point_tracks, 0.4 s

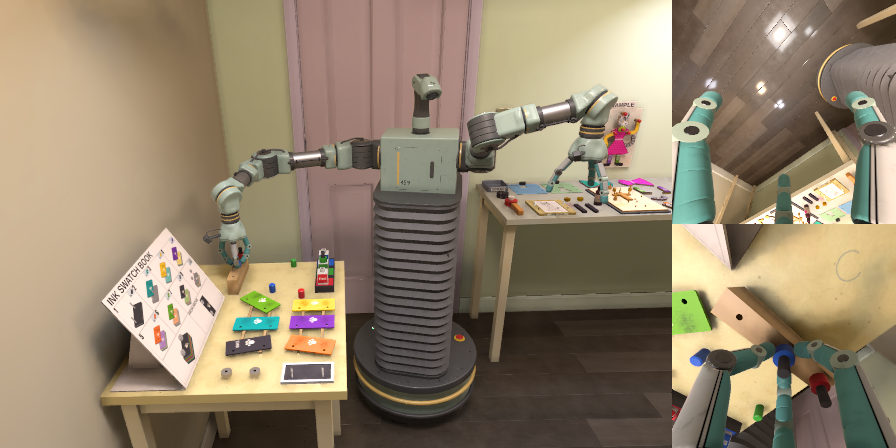R -334 127 1529, 4 92 39, -22 -37 90, 27, tips 0 -20 146, 19 11 147, -19 11 146. L 690 -98 1282, 4 92 40, -97 -7 25, 142, tips 0 82 147, 71 -41 147, -71 -41 147. Base. Camera 777, -4 -92 -39
0: (230.8, 228.2, 1.482)
1: (235.8, 264.0, 1.508)
2: (235.4, 257.8, 1.550)
3: (0.000, -0.020, 0.146)
4: (0.019, 0.011, 0.147)
5: (-0.019, 0.011, 0.146)
10: (587.9, 146.3, 1.235)
11: (549.0, 186.9, 1.302)
12: (612.4, 189.6, 1.262)
13: (0.000, 0.082, 0.147)
14: (0.071, -0.041, 0.147)
15: (-0.071, -0.041, 0.147)
base: (0.000, 0.000, 0.000)

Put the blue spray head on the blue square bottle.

0: (230.5, 224.9, 1.479)
1: (235.4, 259.6, 1.513)
2: (235.2, 256.0, 1.538)
3: (0.000, -0.014, 0.145)
4: (0.011, 0.007, 0.144)
5: (-0.013, 0.007, 0.144)
